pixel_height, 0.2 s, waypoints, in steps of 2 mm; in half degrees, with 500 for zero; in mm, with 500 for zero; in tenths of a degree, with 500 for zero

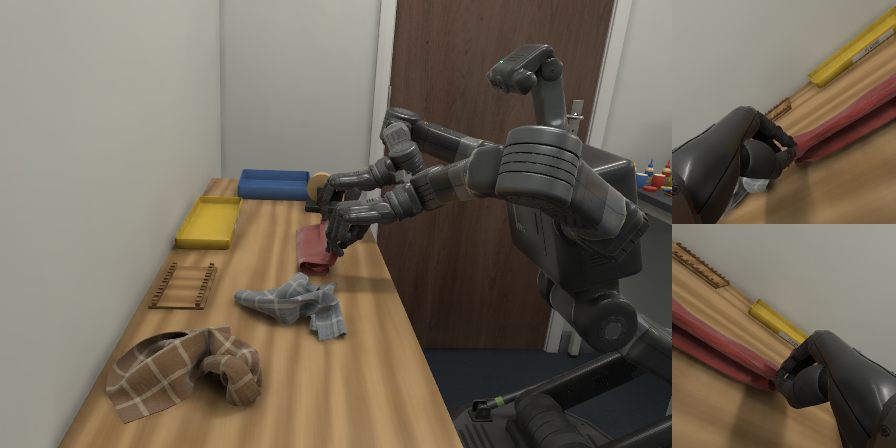R 4 381 1190, -40 91 -2, -91 -40 -5, 0, tips 14 42 122, 17 54 125, 2 49 122, -10 43 56, -22 42 51. L 20 380 981, -40 91 -2, 91 40 5, 0, tips 21 -47 122, 27 -55 127, 5 -37 117, -10 -43 56, -22 -42 51. Base. Camera 1231, 2 32 95, 100 -6 0

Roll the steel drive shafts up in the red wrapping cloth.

R329221419500501500500t506526486i503484493m503492495r500499500l500500500 L337255419500499502500t499473485i491523490m500499499r500500500l500500500 B500500500
